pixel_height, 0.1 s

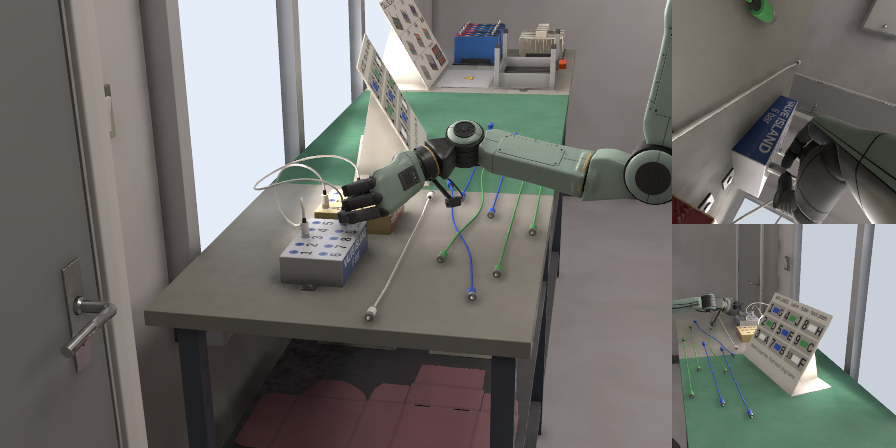R -16 598 1661, -90 36 27, -28 1 -96, 1, tips 20 41 128, 25 69 132, 8 54 76, -14 52 67. Base. Camera 673, -1 35 94, 100 4 0

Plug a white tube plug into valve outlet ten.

R338210076500500500501t499499500i500501500m500500500r500500499 B500500500
